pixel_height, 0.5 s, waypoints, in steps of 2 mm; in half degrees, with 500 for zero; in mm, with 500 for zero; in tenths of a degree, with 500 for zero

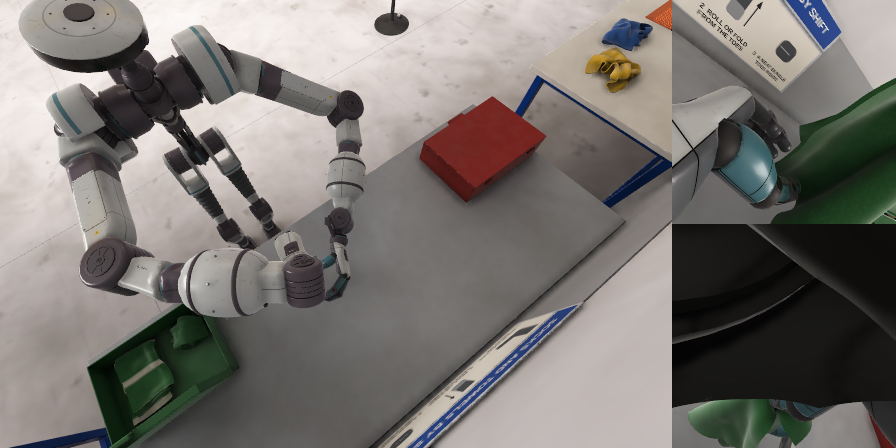R -173 839 286, -2 100 8, -35 -8 93, 0, tips 24 44 153, 30 64 155, 7 60 153. L -135 1051 256, -71 21 -67, -69 0 73, 37, tips 22 -29 153, 30 -86 155, 6 -87 155. Base. Camera 1988, -6 90 42, 100 7 0

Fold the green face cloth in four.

R294260575t501533486i498477489m499492496 L317288469500500500483t500493500i500512500m500510500 B500500500
